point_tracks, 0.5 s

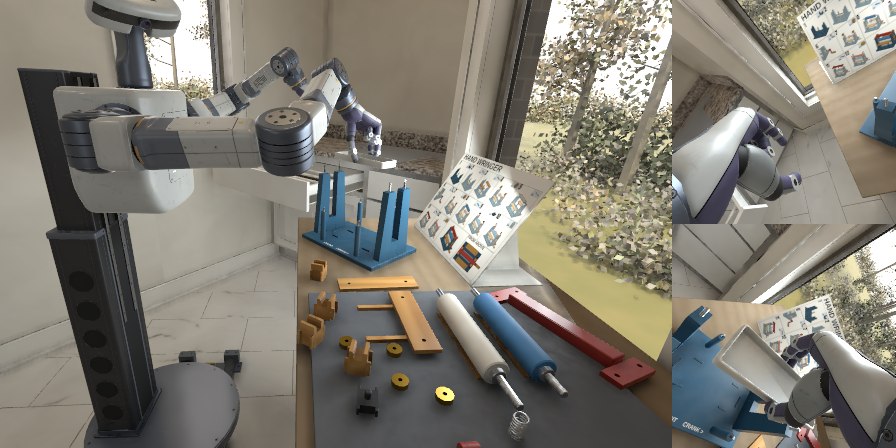R 77 -185 959, 13 98 17, 73 -21 65, 53, tips 15 13 124, 23 81 125, 7 81 125, -10 43 56, -22 42 51. L -68 -335 1201, -4 94 34, -96 5 -27, 25, tips 15 -19 124, 15 -75 125, 6 -43 74, -10 -41 66, -22 -39 60. Base. Camera 1258, 4 -94 -35
0: (357.8, 110.2, 0.939)
1: (353.7, 156.5, 0.935)
2: (371.8, 154.3, 0.983)
3: (0.015, 0.013, 0.124)
4: (0.023, 0.081, 0.125)
5: (0.007, 0.081, 0.125)
6: (-0.010, 0.043, 0.056)
7: (-0.022, 0.042, 0.051)
10: (315.9, 87.7, 1.159)
11: (308.5, 125.0, 1.195)
12: (321.5, 125.3, 1.207)
13: (0.015, -0.019, 0.124)
14: (0.015, -0.075, 0.125)
15: (0.006, -0.043, 0.074)
16: (-0.010, -0.041, 0.066)
17: (-0.022, -0.039, 0.060)
base: (0.000, 0.000, 0.000)

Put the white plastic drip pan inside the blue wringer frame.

0: (354.4, 158.3, 0.993)
1: (352.4, 201.8, 0.994)
2: (366.2, 198.4, 1.032)
3: (0.016, 0.028, 0.122)
4: (0.023, 0.074, 0.125)
5: (0.006, 0.074, 0.124)
10: (316.1, 87.7, 1.158)
11: (308.7, 125.1, 1.194)
12: (321.6, 125.3, 1.206)
14: (0.016, -0.075, 0.125)
15: (0.006, -0.043, 0.075)
17: (-0.021, -0.039, 0.060)
